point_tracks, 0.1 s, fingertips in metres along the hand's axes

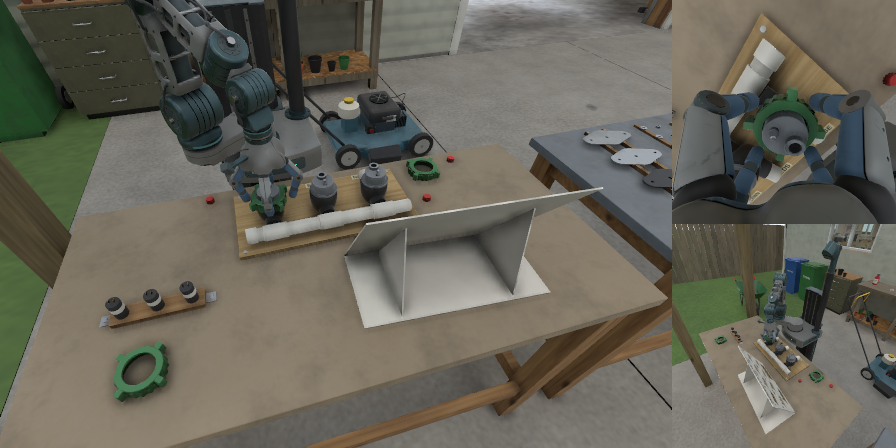R -165 -74 848, 0 70 72, -14 -71 69, 93, tips 0 -56 158, 56 0 157, 0 56 157, -56 0 157. Base. Camera 647, -1 -70 -72
0: (261.1, 152.3, 0.762)
1: (268.8, 208.7, 0.808)
2: (268.3, 179.0, 0.887)
3 thumb: (0.000, -0.056, 0.158)
4 index: (0.056, 0.000, 0.157)
5 middle: (0.000, 0.056, 0.157)
6 ring: (-0.056, 0.000, 0.157)
base: (0.000, 0.000, 0.000)

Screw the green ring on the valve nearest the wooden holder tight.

0: (261.1, 152.1, 0.762)
1: (268.7, 208.2, 0.809)
2: (268.5, 179.2, 0.886)
3 thumb: (0.000, -0.053, 0.158)
4 index: (0.053, 0.000, 0.157)
5 middle: (0.000, 0.053, 0.157)
6 ring: (-0.053, 0.000, 0.157)
